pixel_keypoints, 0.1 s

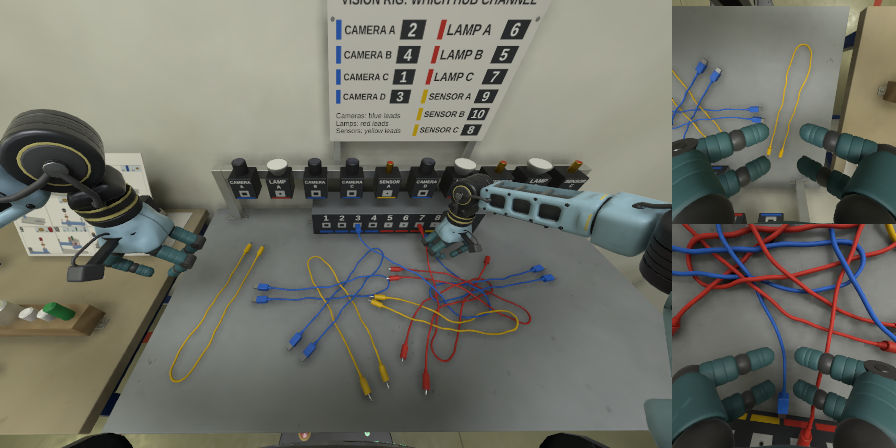R 312 89 656, 2 74 67, -98 14 -14, 16, tips 19 -16 109, 19 17 109, -19 16 109, -19 -16 109. L -287 77 392, 0 69 73, -100 0 0, 25, tips 19 21 109, 19 -21 109, -19 -21 109, -19 21 109. Base. Head 0 47. Camera 575, 0 -68 -73

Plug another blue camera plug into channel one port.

R612502548605549526597551528t500505500i500495500m500495500r500505500 L291491504323564503351563502t500500500i500500500m500500500r500500499 B500500500
